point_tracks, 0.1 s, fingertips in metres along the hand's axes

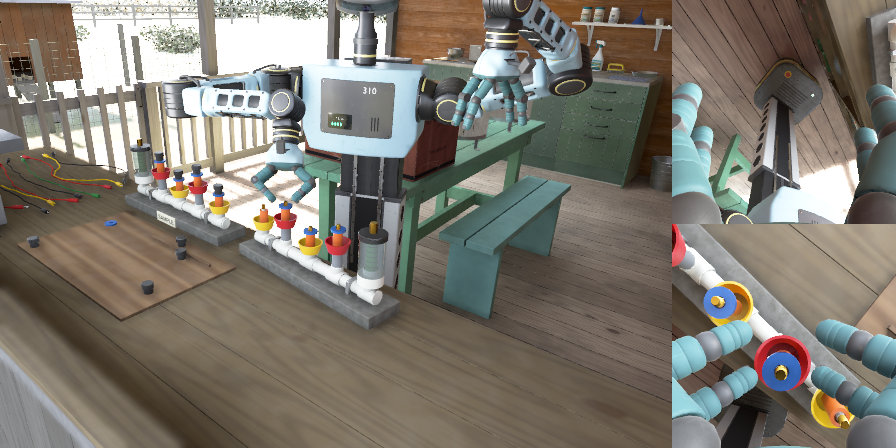R -116 -43 1135, -3 100 -7, -100 -3 2, 37, tips 19 -27 111, 19 27 111, -19 27 111, -19 -27 111. L 306 -208 1020, -3 92 40, -93 13 -35, 112, tips 19 66 131, 19 -66 131, -19 -66 131, -19 66 131. Base. Camera 1465, 3 -92 -40
0: (284.4, 149.9, 1.143)
1: (295.3, 204.0, 1.134)
2: (269.4, 203.2, 1.135)
3 thumb: (0.019, -0.027, 0.111)
4 index: (0.019, 0.027, 0.111)
5 middle: (-0.019, 0.027, 0.111)
6 ring: (-0.019, -0.027, 0.111)
10: (498.3, 55.1, 0.972)
11: (461.2, 120.2, 0.996)
12: (515.6, 116.6, 1.043)
13 thumb: (0.019, 0.066, 0.131)
14 index: (0.019, -0.066, 0.131)
15 middle: (-0.019, -0.066, 0.131)
16 ring: (-0.019, 0.066, 0.131)
base: (0.000, 0.000, 0.000)

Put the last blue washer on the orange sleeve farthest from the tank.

0: (272.3, 139.8, 1.136)
1: (280.9, 194.3, 1.126)
2: (255.3, 192.8, 1.131)
6 ring: (-0.019, -0.026, 0.111)
